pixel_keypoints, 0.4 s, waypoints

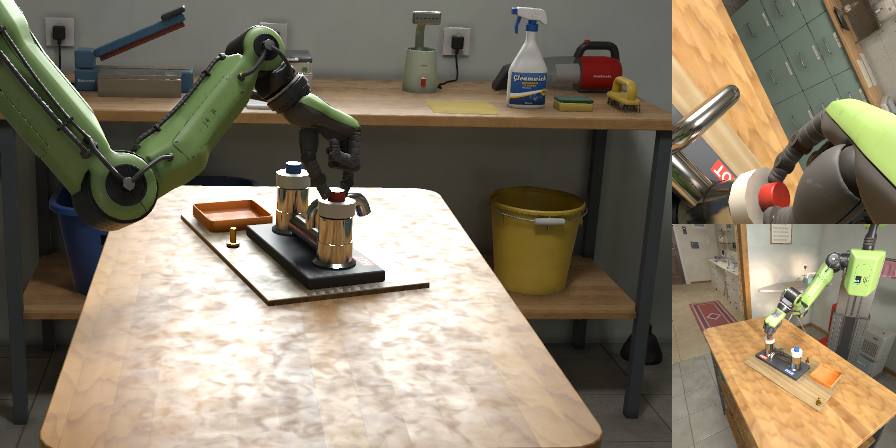R 1 -50 1596, 14 99 -3, 89 -11 45, 7, tips 15 30 124, 24 61 125, 7 44 65, -10 41 57. Base. Camera 547, 4 -96 -28

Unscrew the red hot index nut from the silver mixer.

R488324501493448502505447500t502522492i496479492m500501498r500501499 B500500501
